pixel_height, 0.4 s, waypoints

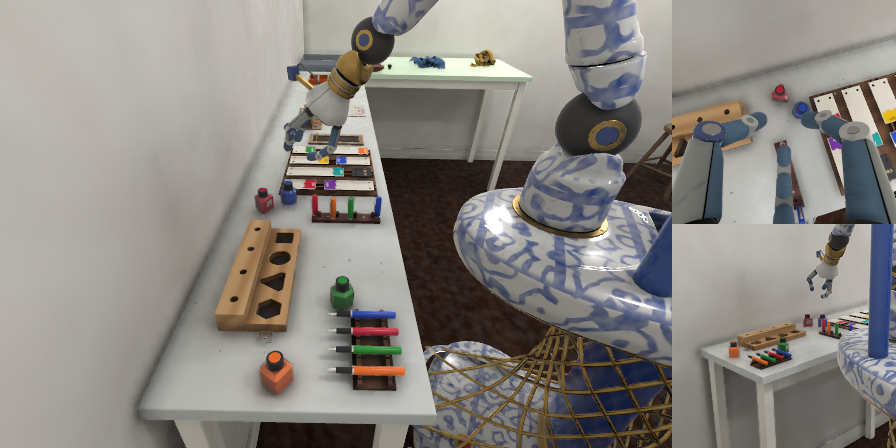R -71 295 729, -54 82 16, 64 28 71, 45, tips 0 -30 146, 26 16 146, -26 15 146. Base. Camera 471, 1 56 83, 100 -2 0

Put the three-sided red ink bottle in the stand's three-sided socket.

R263173102500501500501t500500500i501499501m499500501 B500500500
